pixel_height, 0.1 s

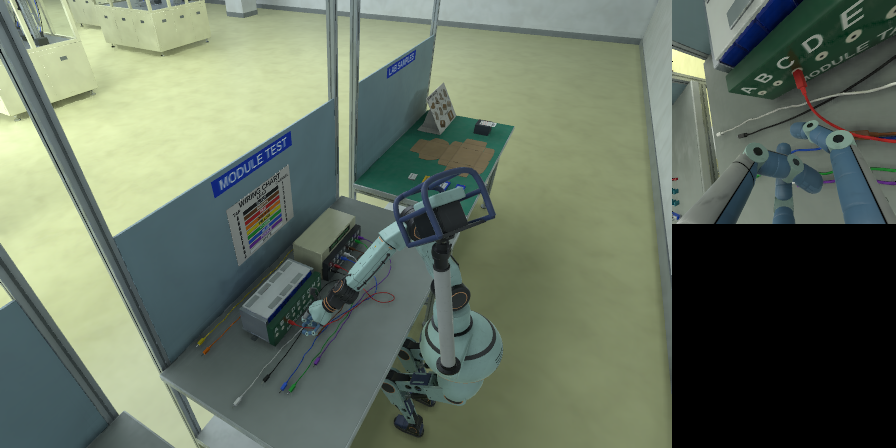R -143 1248 975, -65 76 -2, 76 65 6, 26, tips 0 28 102, 15 8 146, -15 9 146. Base. Camera 1350, -1 61 79, 100 1 0

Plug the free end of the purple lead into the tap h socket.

R305328102500482502499t500500500i500500500m500499500
